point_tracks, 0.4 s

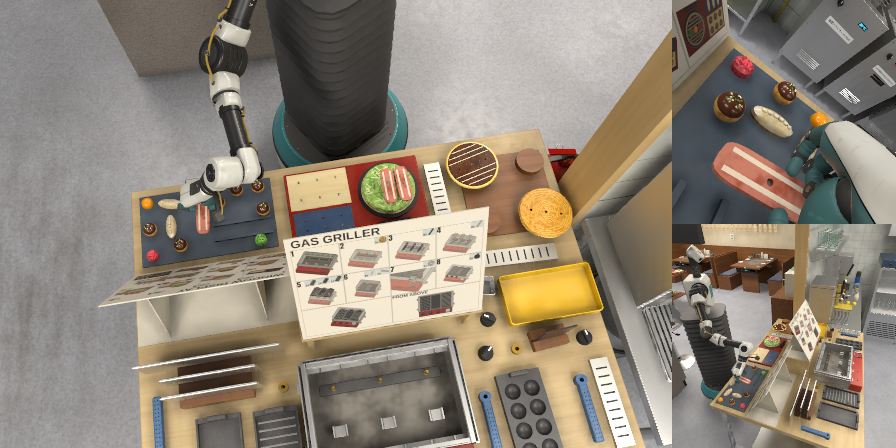R -357 -40 1621, 7 31 95, -100 8 5, 19, tips 17 24 107, 17 70 108, 6 45 63, -10 43 56, -22 41 51. Base. Camera 1538, -2 -37 -93
0: (189.0, 192.1, 1.508)
1: (209.6, 207.4, 1.620)
2: (195.5, 208.6, 1.622)
3: (0.017, 0.024, 0.107)
4: (0.017, 0.070, 0.108)
5: (0.006, 0.045, 0.063)
6: (-0.010, 0.043, 0.056)
7: (-0.022, 0.041, 0.051)
base: (0.000, 0.000, 0.000)

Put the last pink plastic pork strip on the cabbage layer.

0: (201.3, 197.2, 1.497)
1: (222.2, 204.1, 1.613)
2: (214.2, 207.1, 1.615)
3: (0.018, 0.034, 0.103)
4: (0.019, 0.059, 0.104)
6: (-0.010, 0.043, 0.055)
7: (-0.021, 0.041, 0.052)
